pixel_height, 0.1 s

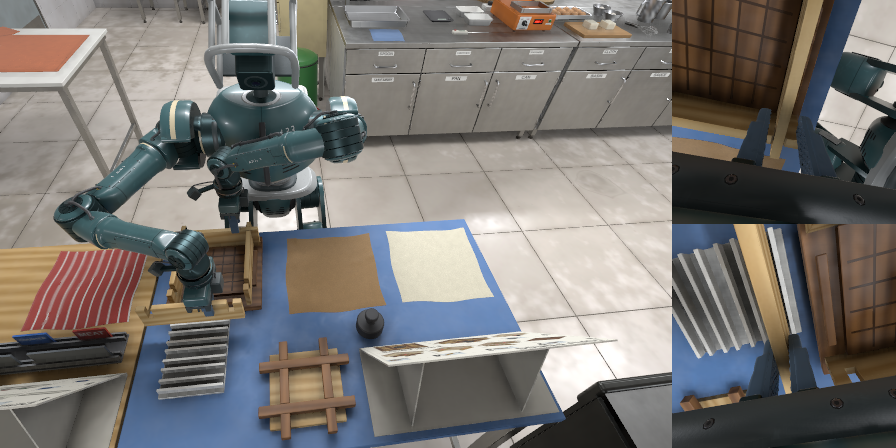R -260 760 446, 0 100 0, -12 0 99, 12. L -247 747 700, -3 100 -1, -13 1 99, 28. Base. Camera 862, 3 72 69, 100 -4 0

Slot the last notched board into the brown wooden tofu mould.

R206294153501500495488 L239219148499500515505 B500500500
